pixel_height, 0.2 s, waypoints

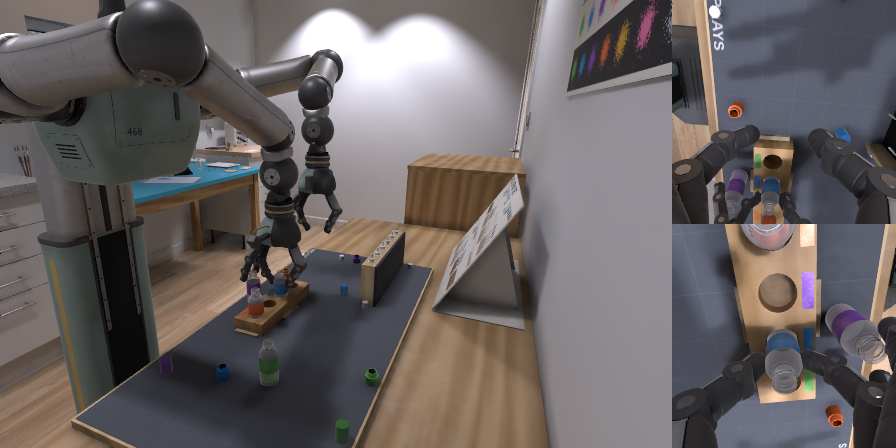R -115 360 763, -2 100 4, -92 -4 39, 24, tips 0 -22 144, 23 78 145, 0 20 146, -23 78 145. L -42 285 918, 0 100 -1, 93 0 -38, 38, tips 0 28 145, 23 -103 129, 0 -27 146, -23 -103 129. Base. Camera 440, 1 29 96, 100 -2 0

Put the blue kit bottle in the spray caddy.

R279277082500500500502t500499500i500500500m500501500r500500500 L316225155500500500501t500500500i500500500m500500500r500500500 B500499500
